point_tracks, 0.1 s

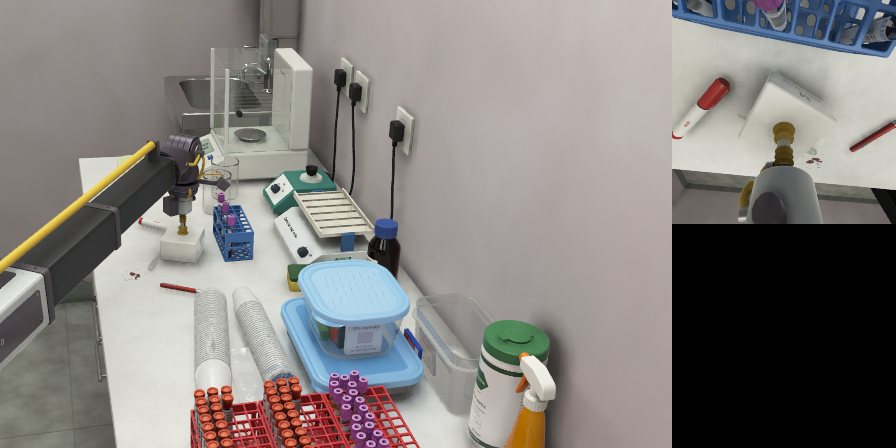R -336 20 1917, -8 90 43, 65 37 -67, 0. Camera 913, 7 -90 -43
0: (182.0, 181.6, 1.865)
1: (179.4, 230.2, 1.923)
2: (184.3, 233.7, 1.910)

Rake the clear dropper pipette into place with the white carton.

0: (182.0, 181.4, 1.865)
1: (179.3, 230.0, 1.923)
2: (184.4, 233.4, 1.910)
